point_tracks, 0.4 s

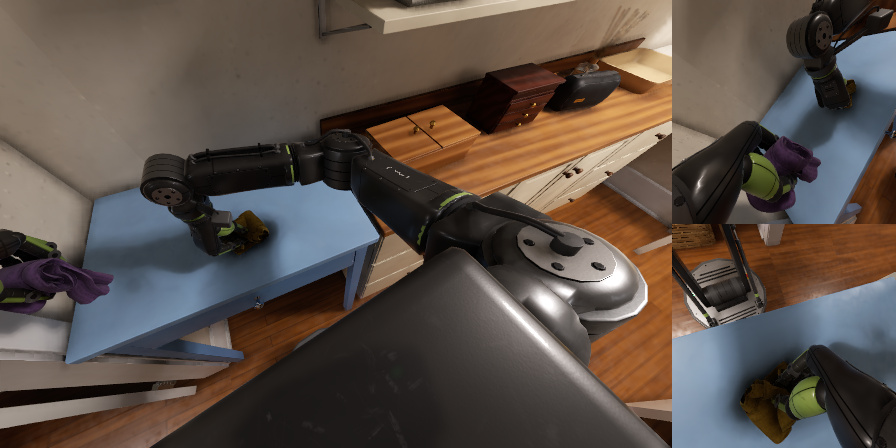R -233 31 551, 33 0 95, -42 90 15, 4, tips 15 33 125, 21 52 126, 3 53 126, -12 47 122, -28 49 109. L -427 84 338, 0 55 84, -2 84 -55, 15, tips 15 -28 124, 21 -58 126, 4 -59 125, -12 -53 122, -28 -54 109. Base. Camera 640, 0 -54 -84
0: (196.0, 238.9, 0.438)
1: (242.2, 231.1, 0.550)
2: (238.7, 239.8, 0.553)
3: (0.015, 0.033, 0.125)
4: (0.021, 0.052, 0.126)
5: (0.003, 0.053, 0.126)
6: (-0.012, 0.047, 0.122)
7: (-0.028, 0.049, 0.109)
10: (-66.9, 240.4, 0.238)
11: (43.5, 290.5, 0.328)
12: (60.1, 267.8, 0.348)
13: (0.015, -0.028, 0.124)
14: (0.021, -0.058, 0.126)
15: (0.004, -0.059, 0.125)
16: (-0.012, -0.053, 0.122)
17: (-0.028, -0.054, 0.109)
base: (0.000, 0.000, 0.000)

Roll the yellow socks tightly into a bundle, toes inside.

0: (194.9, 239.7, 0.436)
1: (241.5, 231.8, 0.548)
2: (237.9, 240.6, 0.551)
3: (0.015, 0.033, 0.123)
4: (0.021, 0.060, 0.126)
5: (0.003, 0.062, 0.125)
6: (-0.012, 0.058, 0.122)
7: (-0.029, 0.061, 0.110)
10: (-67.2, 240.6, 0.238)
11: (44.2, 289.4, 0.329)
12: (59.2, 269.0, 0.347)
13: (0.015, -0.030, 0.124)
14: (0.021, -0.056, 0.125)
15: (0.004, -0.058, 0.125)
16: (-0.012, -0.052, 0.122)
17: (-0.028, -0.053, 0.109)
